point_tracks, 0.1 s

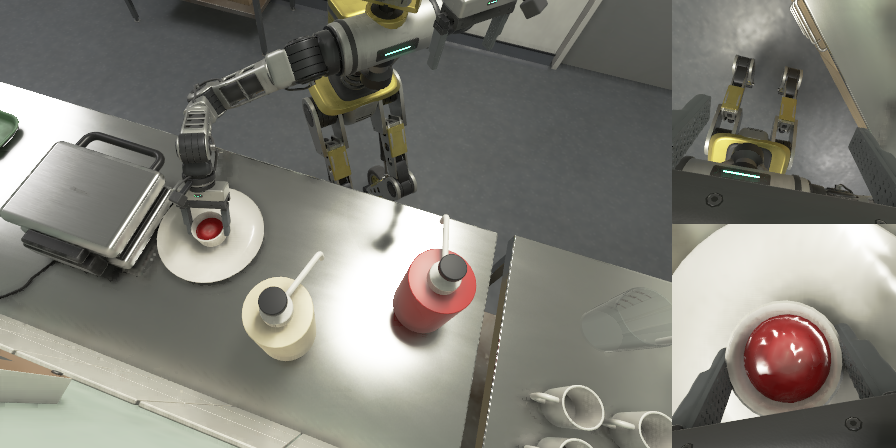R -305 12 926, -4 82 57, -100 -4 0, 76. L 225 -311 692, -2 44 90, -90 39 -21, 110. Camera 1758, 2 -44 -90
0: (199.8, 184.1, 0.858)
1: (227.8, 229.0, 0.926)
2: (187.8, 227.3, 0.926)
10: (485.5, -16.9, 0.584)
11: (430.0, 60.7, 0.678)
12: (490.1, 39.5, 0.706)

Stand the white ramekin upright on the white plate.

0: (200.4, 185.2, 0.862)
1: (226.6, 229.8, 0.930)
2: (190.1, 228.2, 0.930)
10: (485.6, -17.0, 0.584)
11: (430.0, 60.6, 0.678)
12: (490.2, 39.4, 0.706)
